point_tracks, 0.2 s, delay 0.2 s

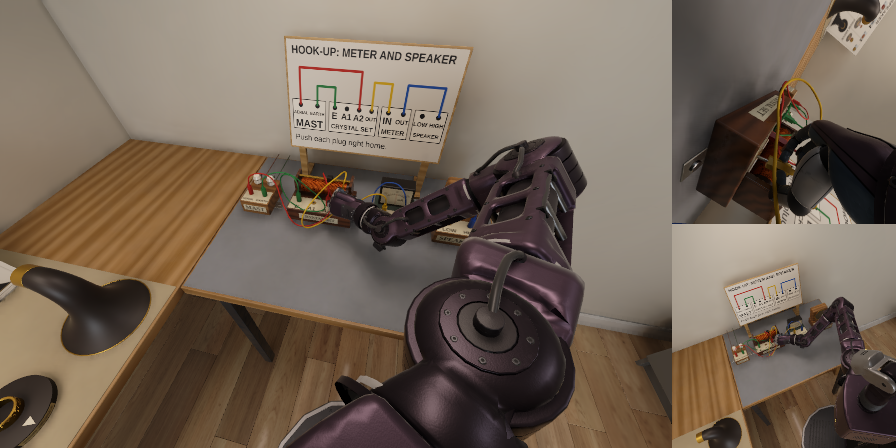R 16 -75 704, 0 -56 83, -100 -2 -1, 3, tips 14 26 91, 18 46 92, 6 38 52, -8 36 47, -19 35 43. Base. Head -46 49. Camera 558, 0 -66 -75
0: (342.1, 219.7, 0.605)
1: (345.3, 195.2, 0.704)
2: (336.7, 195.1, 0.704)
3: (0.014, 0.026, 0.091)
4: (0.018, 0.046, 0.092)
5: (0.006, 0.038, 0.052)
6: (-0.008, 0.036, 0.047)
7: (-0.019, 0.035, 0.043)
base: (0.000, 0.000, 0.000)
head: (-0.799, 0.850)

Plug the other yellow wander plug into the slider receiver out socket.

0: (342.0, 220.4, 0.607)
1: (344.6, 195.9, 0.707)
2: (337.2, 195.8, 0.706)
3: (0.016, 0.037, 0.086)
4: (0.018, 0.036, 0.086)
7: (-0.018, 0.035, 0.043)
